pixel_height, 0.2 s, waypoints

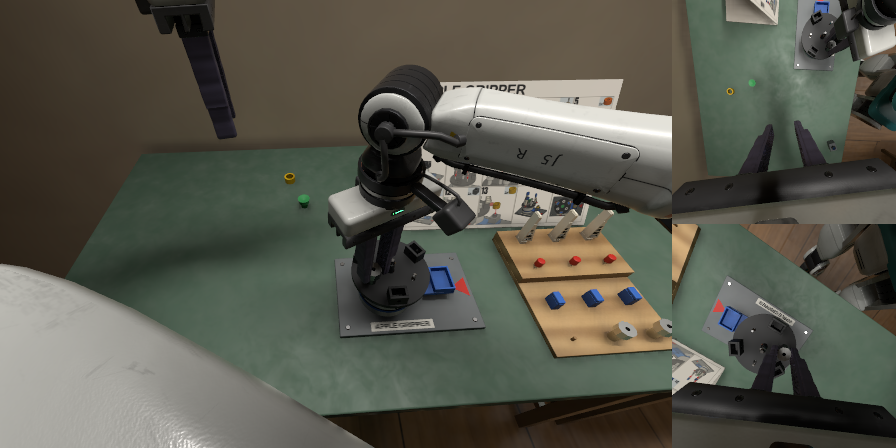R 58 389 246, 0 100 0, -89 0 -46, 23. L -149 204 363, 0 100 0, 25 0 -97, 39. Base. Camera 511, 0 76 66, 100 0 0

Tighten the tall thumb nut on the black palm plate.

R372268122500513500477 L224118308 B500500500
